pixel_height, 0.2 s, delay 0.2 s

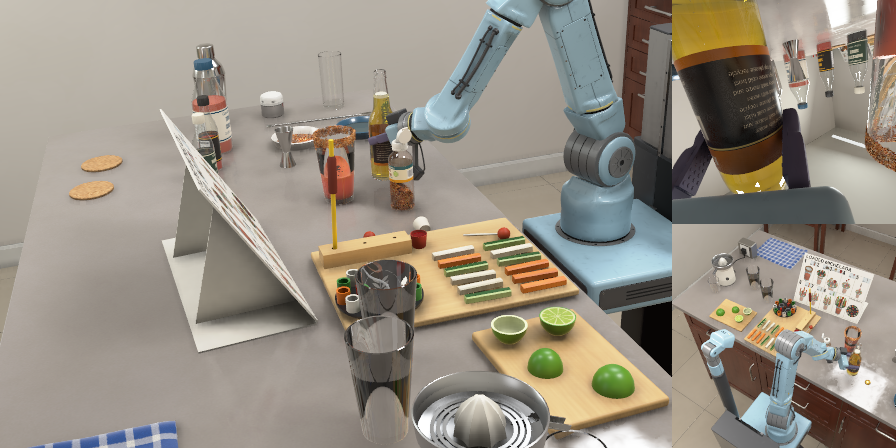R 36 617 1693, -74 38 56, -61 0 -80, 60. Base. Camera 714, -3 43 90, 100 8 0

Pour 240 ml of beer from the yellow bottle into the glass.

R375139097500500500485 B500500500
